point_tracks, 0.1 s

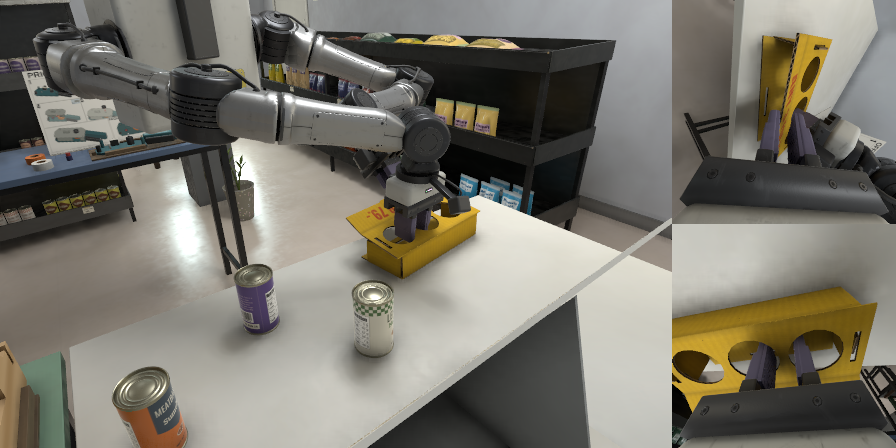R 133 9 743, 1 86 51, -76 34 -56, 24. L 121 -75 819, 49 86 -17, 41 -40 -82, 14. Base. Camera 411, -6 -88 -46
0: (416.7, 165.0, 0.682)
1: (418.4, 224.0, 0.756)
2: (402.0, 232.6, 0.731)
10: (366.5, 133.9, 0.839)
11: (402.0, 180.3, 0.805)
12: (392.8, 188.5, 0.832)
base: (0.000, 0.000, 0.000)

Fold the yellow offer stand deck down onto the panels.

0: (415.2, 165.6, 0.685)
1: (413.6, 227.0, 0.751)
2: (406.1, 230.9, 0.739)
10: (364.4, 130.8, 0.827)
11: (398.5, 179.6, 0.798)
12: (392.9, 184.6, 0.815)
